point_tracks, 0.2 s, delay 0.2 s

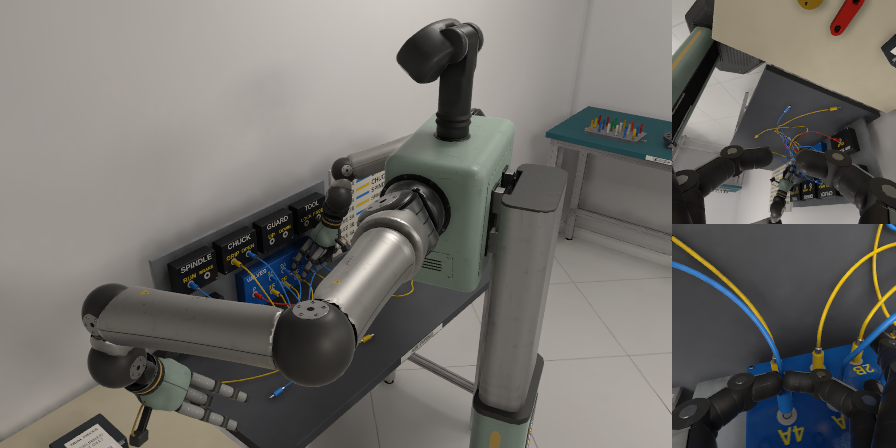R -55 120 1836, -27 83 49, -68 20 -71, 0, tips 0 -10 130, 23 78 145, 0 6 132, -23 78 145. L -251 298 1038, 21 48 85, -94 -14 31, 17, tips 0 18 129, 23 -103 129, 0 -16 131, -23 -103 129. Base. Camera 1077, -2 -88 -47
0: (327.3, 230.0, 1.778)
1: (319.1, 262.2, 1.843)
2: (314.5, 263.8, 1.829)
3: (0.000, -0.010, 0.130)
4: (0.023, 0.078, 0.145)
5: (0.000, 0.006, 0.132)
6: (-0.023, 0.078, 0.145)
10: (154.5, 380.0, 0.935)
11: (177.7, 395.9, 1.043)
12: (196.5, 400.8, 1.032)
13: (0.000, 0.018, 0.129)
14: (0.023, -0.103, 0.129)
15: (0.000, -0.016, 0.131)
16: (-0.023, -0.103, 0.129)
base: (0.000, 0.000, 0.000)

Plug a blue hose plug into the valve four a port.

0: (326.5, 229.2, 1.779)
1: (318.3, 261.3, 1.845)
2: (313.6, 262.9, 1.831)
3: (0.000, 0.000, 0.122)
5: (0.000, -0.011, 0.120)
6: (-0.023, 0.079, 0.145)
10: (154.4, 379.8, 0.936)
11: (177.7, 395.7, 1.044)
12: (196.5, 400.6, 1.033)
14: (0.023, -0.102, 0.130)
15: (0.000, -0.017, 0.131)
